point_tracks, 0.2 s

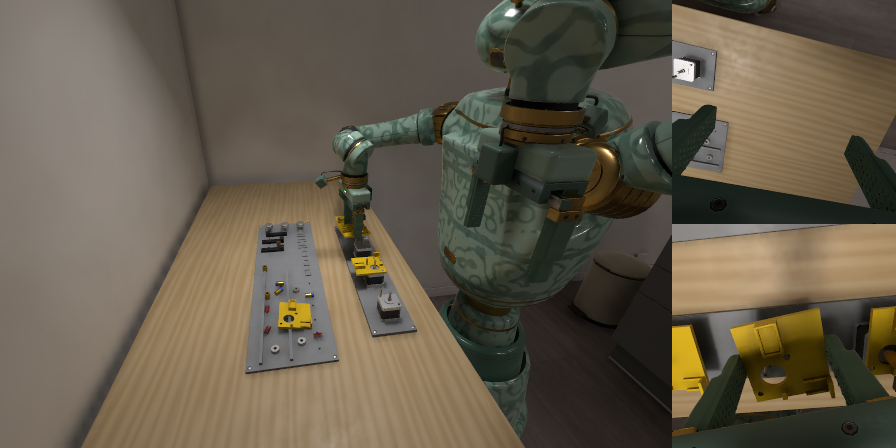R 46 7 857, -1 88 47, -30 -45 84, 67. L 196 20 372, -1 88 47, 17 46 -87, 110. Base. Camera 495, 1 -88 -47
0: (353.2, 184.3, 0.801)
1: (357.4, 233.1, 0.821)
2: (346.4, 218.7, 0.894)
10: (531.6, 137.2, 0.316)
11: (541.3, 272.6, 0.315)
12: (470.5, 215.5, 0.428)
base: (0.000, 0.000, 0.000)

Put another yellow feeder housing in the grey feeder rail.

0: (357.8, 185.9, 0.799)
1: (359.3, 234.1, 0.822)
2: (352.8, 221.0, 0.888)
10: (531.4, 137.3, 0.316)
11: (541.1, 272.7, 0.315)
12: (470.3, 215.6, 0.428)
